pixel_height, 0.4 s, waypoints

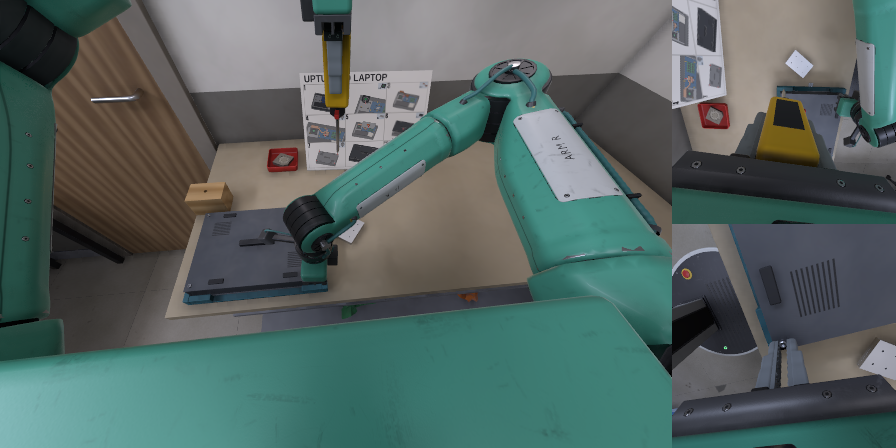R -42 506 205, -1 100 1, -1 -1 100, 8. L 1 175 421, 2 100 0, -5 0 -100, 42. Base. Camera 567, 0 83 56, 100 0 0

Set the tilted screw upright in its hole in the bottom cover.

R317272060500499500515 L335076394500500500490 B500500500
